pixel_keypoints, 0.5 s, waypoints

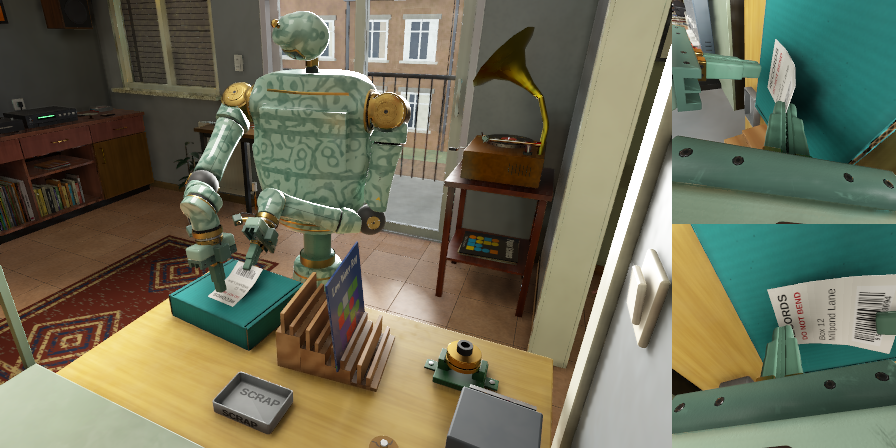R -281 152 1038, 12 94 32, 53 -33 78, 0. L -229 112 1118, -24 83 -50, 29 56 78, 0. Base. Camera 662, 1 -91 -40

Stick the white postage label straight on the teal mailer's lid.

R385537519391605521396600521 L428512509415571507413567513 B500500500
